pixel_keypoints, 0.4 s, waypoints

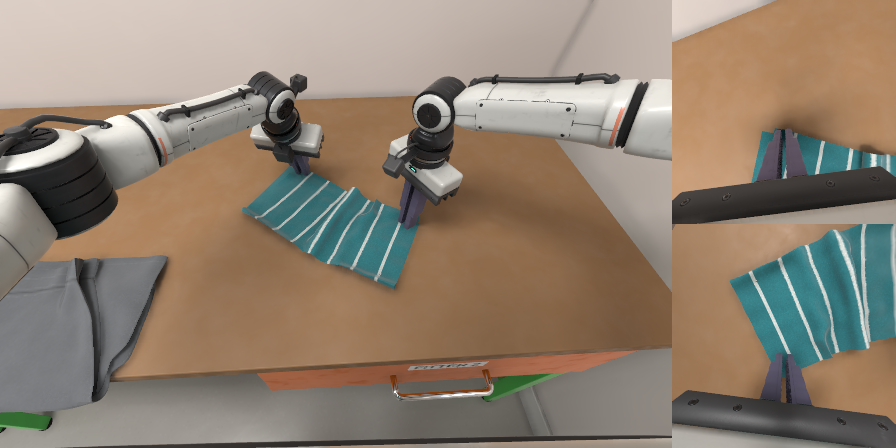R 148 -10 643, 0 61 79, -54 -67 51, 7. L -79 -131 734, 9 25 96, 97 18 -14, 7. Base. Head -1 53. Camera 1323, 0 -61 -80

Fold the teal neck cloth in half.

R585432497577502495567486500 L452378503471418502457415503 B500500500
